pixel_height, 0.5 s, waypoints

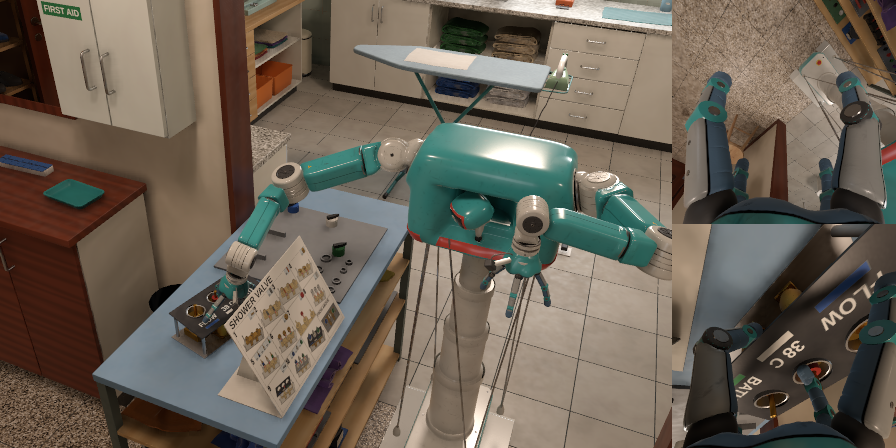R -281 1255 1454, -24 95 18, -76 -30 58, 55, tips 0 -38 123, 97 0 108, 0 30 122, -97 0 108. L 435 958 1169, 0 100 0, -92 0 39, 126, tips 0 73 123, 73 0 123, 0 -73 123, -73 0 123. Base. Camera 1348, 1 55 83, 100 -2 0

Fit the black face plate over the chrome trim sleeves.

R227304090500500500521t500501500i501500500m500519501r499500499 L513292390500500500500r500500500
